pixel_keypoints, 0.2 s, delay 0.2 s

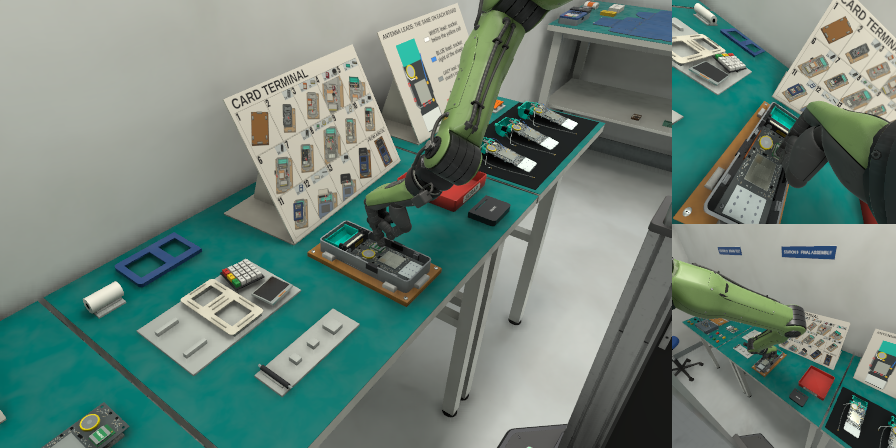R 85 30 963, -1 83 56, -78 -35 51, 0, tips 21 44 80, 18 48 125, 6 44 74, -10 40 66. Base. Camera 1443, 0 -82 -57

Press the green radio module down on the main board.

R547435507547523506538517506t500500500i499500500m500500500r500500500 B500500500
